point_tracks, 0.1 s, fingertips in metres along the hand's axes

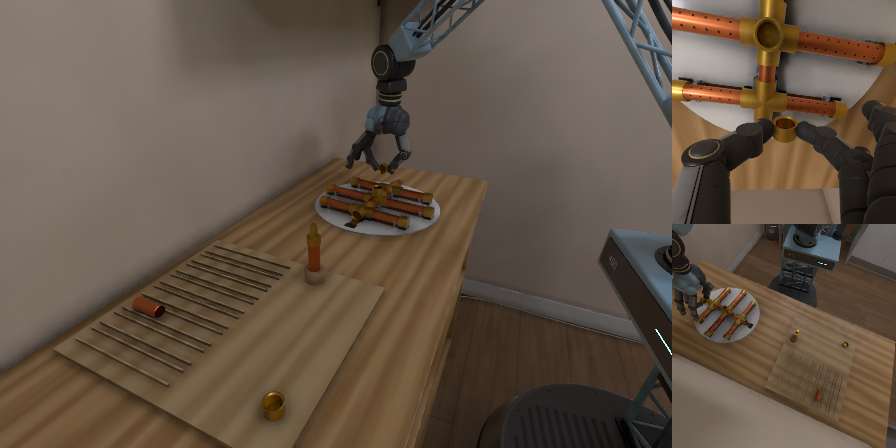R 138 -170 1068, -1 83 56, -90 -25 36, 23, tips 0 -23 176, 30 94 176, 0 23 177, -30 97 175. Base. Camera 437, 1 -88 -47
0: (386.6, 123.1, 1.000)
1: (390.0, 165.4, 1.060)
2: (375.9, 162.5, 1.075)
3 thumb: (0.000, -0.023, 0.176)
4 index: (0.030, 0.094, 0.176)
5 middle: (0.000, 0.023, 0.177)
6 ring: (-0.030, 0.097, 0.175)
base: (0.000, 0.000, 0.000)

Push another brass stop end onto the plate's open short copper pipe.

0: (399.6, 124.4, 1.036)
1: (400.2, 164.8, 1.098)
2: (391.4, 162.8, 1.110)
3 thumb: (0.000, -0.013, 0.172)
5 middle: (0.000, 0.008, 0.173)
6 ring: (-0.030, 0.095, 0.176)
